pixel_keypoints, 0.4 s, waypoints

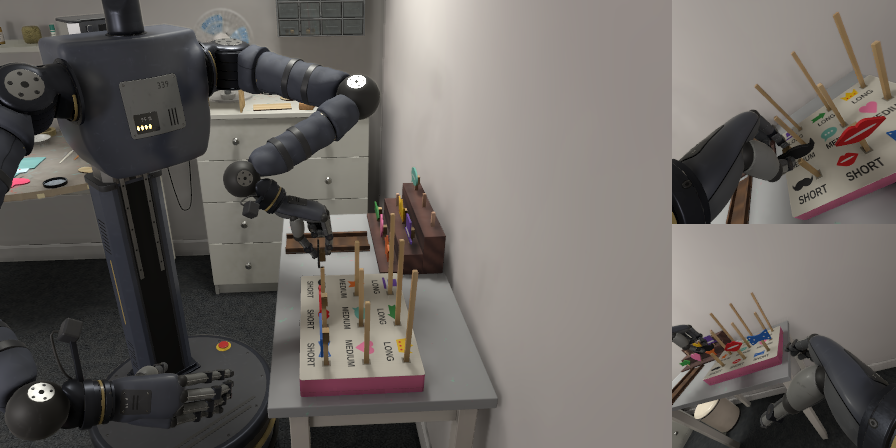R -224 235 843, 30 2 95, 95 5 -30, 96, tips 15 -12 123, 21 106 124, 4 106 125, -13 107 122, -28 104 102. L -31 56 1124, 27 85 45, -96 27 9, 4, tips 15 -33 124, 16 -59 126, 6 -45 63, -10 -43 55, -22 -42 51. Base. Camera 719, -1 -89 -46

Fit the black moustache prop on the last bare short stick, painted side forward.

R309752500 L467470503480545502488542503t502483495i503517494m500500500r500500500l500500500 B500500500
